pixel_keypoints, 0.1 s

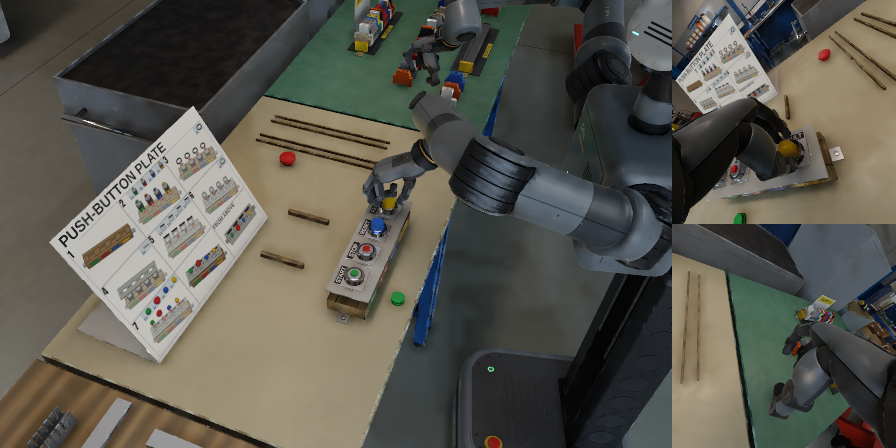R 216 -368 1558, -1 70 71, -44 -64 63, 29, tips 17 15 108, 27 77 109, 6 44 75, -13 40 66. L 114 -56 1329, -3 71 70, 99 10 -5, 32, tips 16 -23 123, 26 -71 125, 6 -71 124, -13 -42 59. Base. Camera 991, 0 -71 -71

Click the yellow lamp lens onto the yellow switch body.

R590215500589286501580274498t499500500i499500500m500500500r500500500 L558383489567453490538449490t501505500i501496500m500496500r500502507 B500500500
